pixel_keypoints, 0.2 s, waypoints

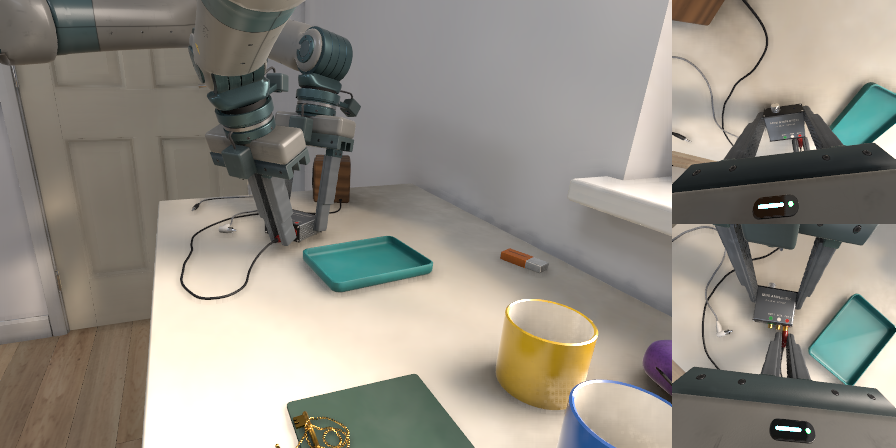R -79 14 648, 16 79 60, 84 21 -50, 10. L -58 -9 722, -15 98 14, 84 20 -51, 69. Camera 262, 3 -94 -34

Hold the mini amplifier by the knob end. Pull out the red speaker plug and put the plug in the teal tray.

R411412464429519462439524469 L476380507486496514448481506
